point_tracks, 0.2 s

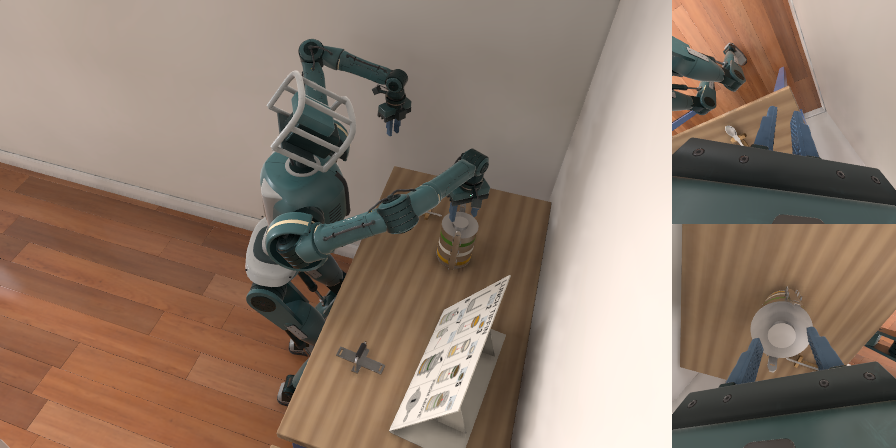R 380 -28 1802, 1 67 74, -96 21 -19, 60. L 202 -331 2138, 1 67 74, 84 -41 36, 20. Base. Camera 1527, -1 -67 -74
0: (468.6, 184.6, 1.713)
1: (474.5, 210.7, 1.809)
2: (449.9, 216.3, 1.794)
10: (394.1, 102.0, 2.049)
11: (396.5, 127.8, 2.145)
12: (387.4, 131.7, 2.130)
base: (0.000, 0.000, 0.000)

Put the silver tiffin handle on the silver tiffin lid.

0: (469.5, 190.7, 1.683)
1: (473.0, 218.2, 1.776)
2: (453.1, 221.3, 1.768)
10: (394.1, 102.0, 2.048)
11: (396.4, 127.7, 2.145)
12: (387.4, 131.7, 2.130)
